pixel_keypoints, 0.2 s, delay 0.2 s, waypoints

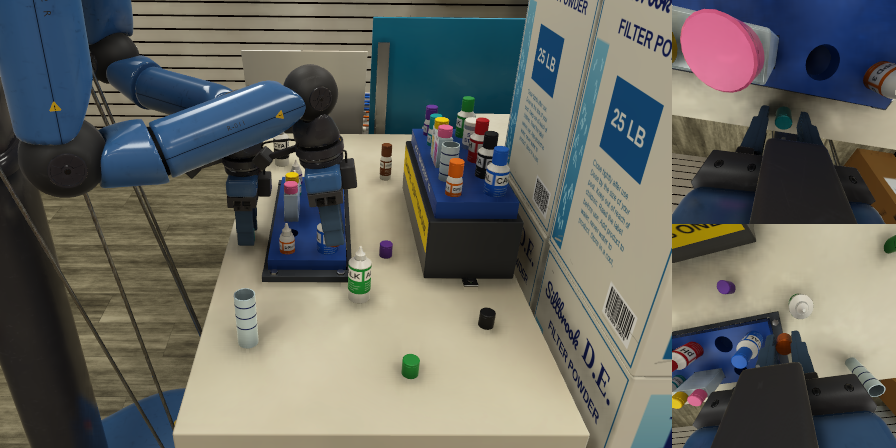R -3 13 908, 14 86 50, 0 50 -87, 22. L -160 13 1066, -2 86 50, 1 50 -86, 42. Base. Camera 566, 1 -87 -50

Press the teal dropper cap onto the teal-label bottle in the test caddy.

R485406500497506490497516511 L406423502411517518412507486 B500500500
